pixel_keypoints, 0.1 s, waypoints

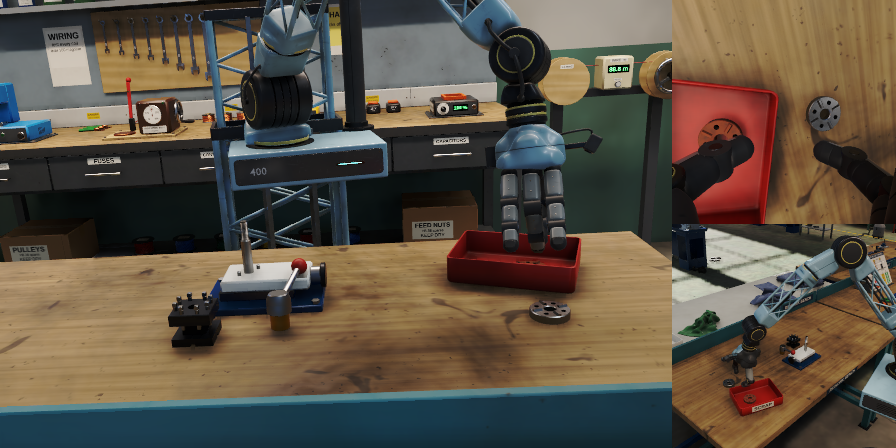R 308 26 965, 11 99 4, -34 8 -94, 58, tips 0 -42 167, 30 122 159, 0 40 169, -30 125 157. Base. Camera 410, -6 -95 -29

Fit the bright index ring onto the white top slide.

R699413476710527479696538486t500500500i500503497m500500500r500500500 B500500500
